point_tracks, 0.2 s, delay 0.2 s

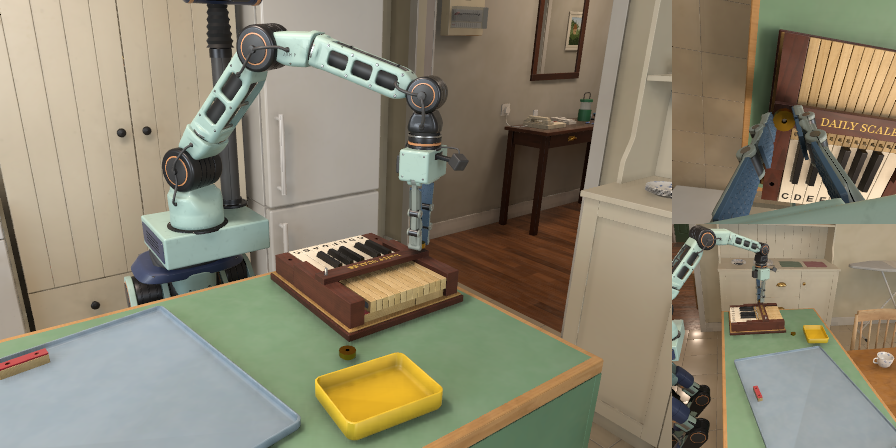R 169 25 1043, 0 95 32, -54 27 -79, 25. Base. Camera 472, 0 -95 -32
0: (421.6, 177.7, 1.005)
1: (423.0, 232.4, 1.061)
2: (413.7, 238.9, 1.026)
base: (0.000, 0.000, 0.000)

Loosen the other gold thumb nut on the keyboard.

0: (421.3, 177.8, 1.004)
1: (412.7, 232.5, 1.060)
2: (422.3, 238.6, 1.028)
